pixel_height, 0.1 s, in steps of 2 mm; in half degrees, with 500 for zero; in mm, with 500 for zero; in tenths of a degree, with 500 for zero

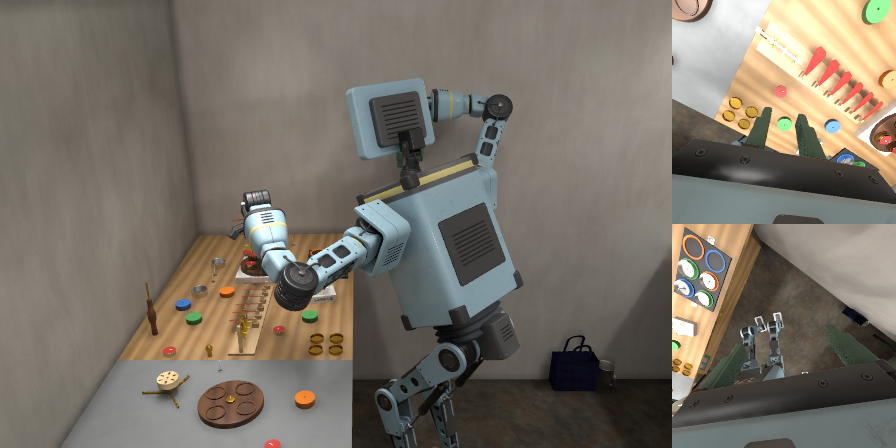R 268 591 2066, 0 100 0, 73 0 69, 110. L -237 746 1494, 1 100 0, -34 0 94, 34. Base. Camera 1779, -1 38 93, 100 3 0

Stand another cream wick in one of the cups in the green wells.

R409160594 L251278511499489500500 B500500500
